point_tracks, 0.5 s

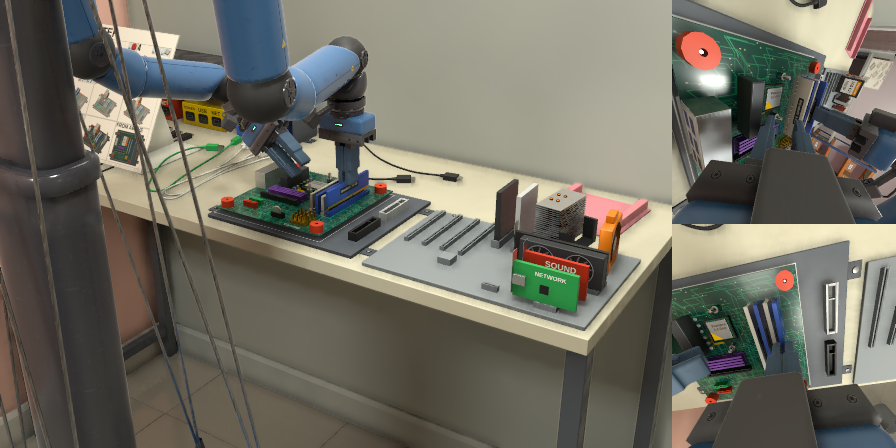R 23 -89 1618, 3 91 42, 82 22 -53, 5. L -75 -115 1692, 66 74 -16, 49 -58 -66, 26. Base. Camera 1489, -3 -91 -42
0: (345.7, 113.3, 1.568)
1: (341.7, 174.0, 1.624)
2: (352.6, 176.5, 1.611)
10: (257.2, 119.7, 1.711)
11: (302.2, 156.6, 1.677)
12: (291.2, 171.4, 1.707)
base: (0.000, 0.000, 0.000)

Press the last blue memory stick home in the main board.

0: (346.2, 115.7, 1.571)
1: (343.0, 176.5, 1.626)
2: (351.8, 178.6, 1.615)
